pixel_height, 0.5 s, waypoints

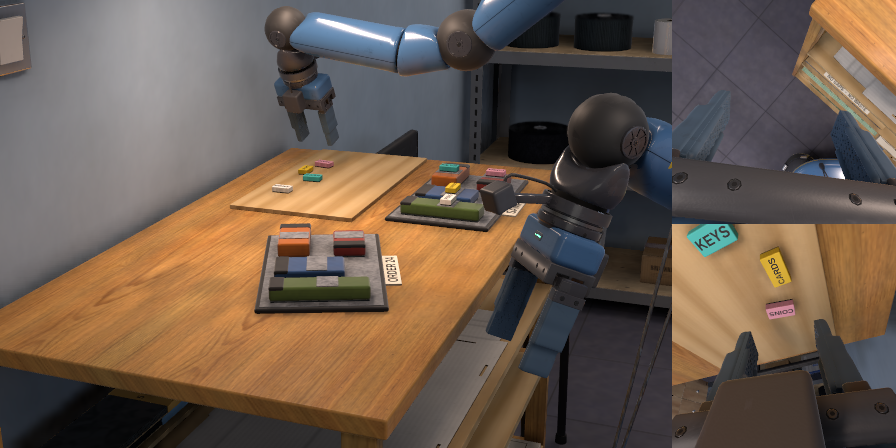R -42 438 1854, 21 92 33, -84 0 54, 55. L 175 434 927, -37 92 -14, -16 8 98, 94. Base. Camera 512, 0 31 95, 100 2 0

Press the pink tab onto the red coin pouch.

R323155028 L518342078 B500500500
